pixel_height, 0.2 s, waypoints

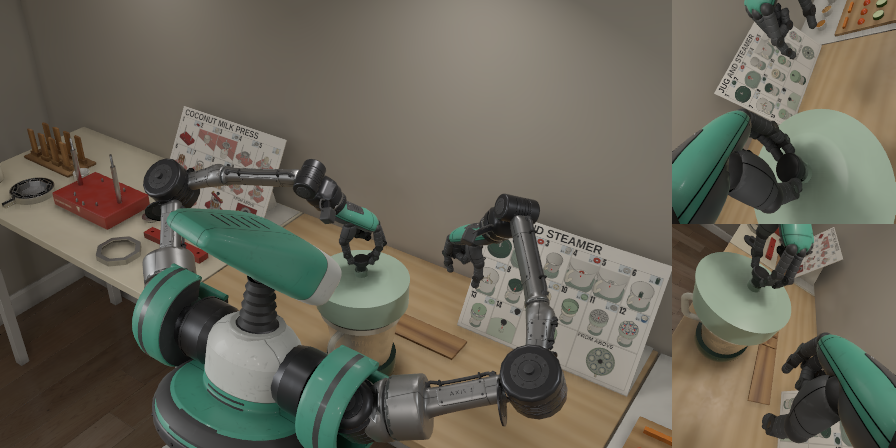R 241 921 1247, 0 100 -1, -60 1 80, 35, tips 15 12 125, 15 81 126, 6 44 74, -10 40 66, -21 39 60. L 39 934 1327, -1 100 1, -98 -1 -18, 27, tips 16 -24 124, 24 -66 126, 6 -67 125, -10 -41 57, -22 -41 51. Base. Camera 1234, -1 54 84, 100 2 0

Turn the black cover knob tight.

R461273312500500500499t500500500i500500500m500500499r500500500l500500500 L361257299499556500485t500481495i498510498m500508497r499499499l500499499 B500500500
